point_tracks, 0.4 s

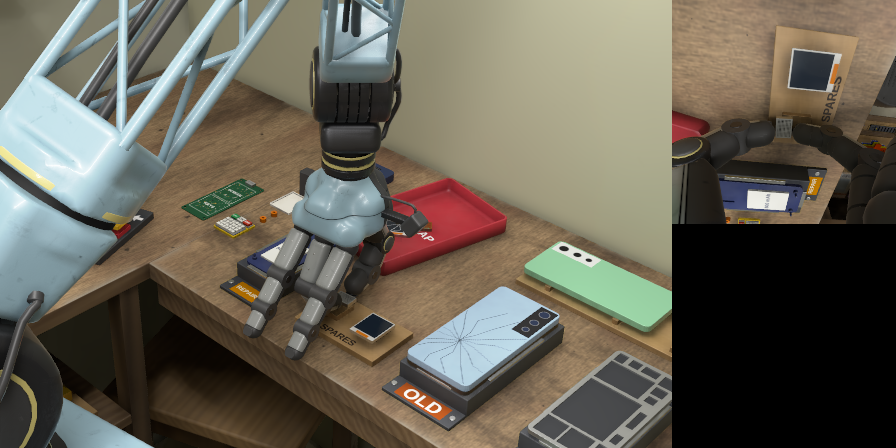R 9 88 1332, -3 85 52, -62 39 -68, 17, tips 0 -21 158, 30 124 158, 0 19 160, -30 125 157. Camera 806, 2 -85 -53
0: (345.5, 210.3, 1.270)
1: (351.7, 290.2, 1.345)
2: (332.4, 303.9, 1.320)
3: (0.000, -0.021, 0.158)
4: (0.030, 0.124, 0.158)
5: (0.000, 0.019, 0.160)
6: (-0.030, 0.125, 0.157)

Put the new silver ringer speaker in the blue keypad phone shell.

0: (345.6, 210.5, 1.270)
1: (349.2, 292.3, 1.342)
2: (335.5, 302.1, 1.324)
3: (0.000, -0.015, 0.158)
4: (0.030, 0.125, 0.157)
5: (0.000, 0.014, 0.160)
